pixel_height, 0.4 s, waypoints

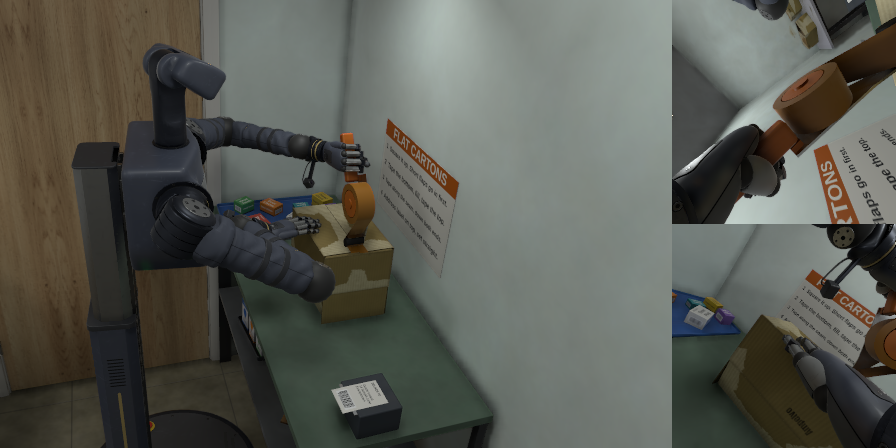R -57 979 1543, 32 90 29, 68 -43 60, 32, tips 57 103 74, 27 145 94, 3 156 99, -18 147 95, -39 124 84. L 153 703 1560, 100 -2 3, -2 18 98, 0, tips 15 -60 105, 20 -40 78, 4 -34 76, -7 -27 73, -18 -28 73. Base. Camera 1153, 4 50 87, 100 -8 0

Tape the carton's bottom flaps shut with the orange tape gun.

R289248167497500503485t498501500i499497505m504493508r500496505l499499502 L365157444501500501500t498480481i500503493m501502495r500499496l502500498 B500500501
